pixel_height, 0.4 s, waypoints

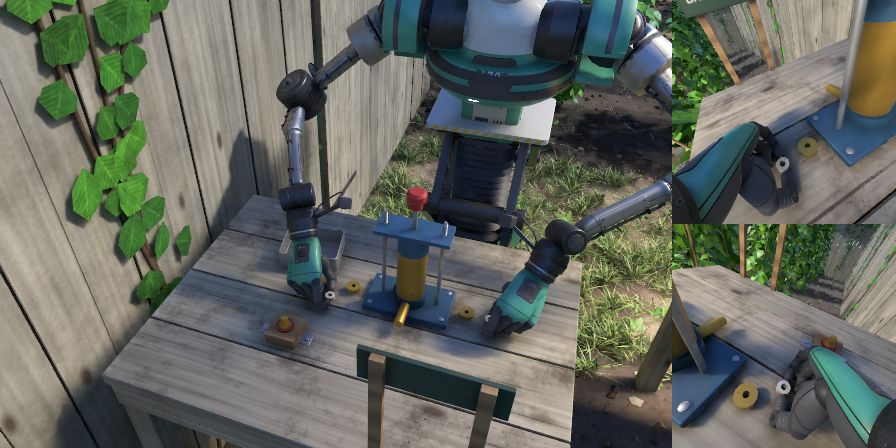R -39 837 807, 36 93 -8, -22 0 -98, 13, tips 18 27 106, 18 66 107, 7 44 65, -10 42 58, -22 41 53. L 270 837 735, -32 93 19, 49 -1 87, 13, tips 18 -27 106, 17 -66 107, 6 -44 65, -10 -42 58, -23 -40 52. Base. Camera 833, -2 62 78, 100 3 0

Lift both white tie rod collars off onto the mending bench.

R329292016500498500504t499497500i499503500m499499509r500498508l501498507 L489315017500500500501t500500500i500498500m500501503r500500502l501500502 B499501500
